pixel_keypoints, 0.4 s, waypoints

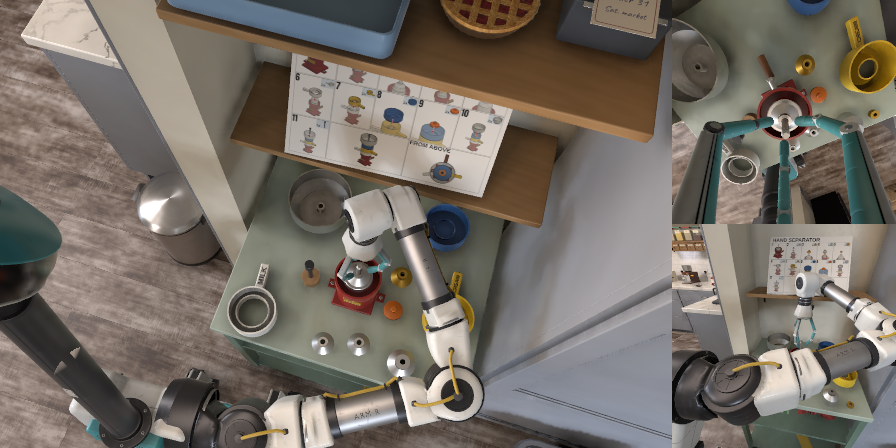R 53 100 1331, -1 41 91, 29 88 -39, 37, tips 0 -25 200, 22 13 199, -22 13 200. Base. Camera 1474, 0 -38 -93

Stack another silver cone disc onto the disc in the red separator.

R517540471512554473518584474t500500500i500500500m500500500 B500500500
